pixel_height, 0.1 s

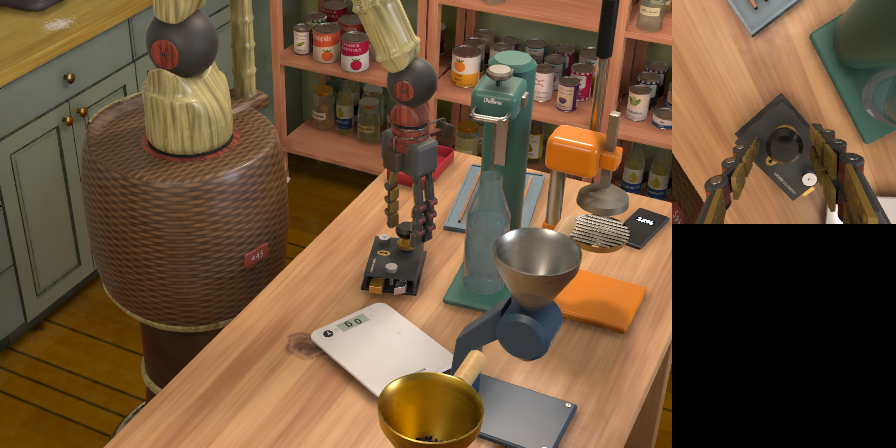R 117 1030 1629, 0 100 0, 64 0 -77, 60. Camera 1116, 0 53 85, 100 1 0

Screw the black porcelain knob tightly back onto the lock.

R407206123500500500500
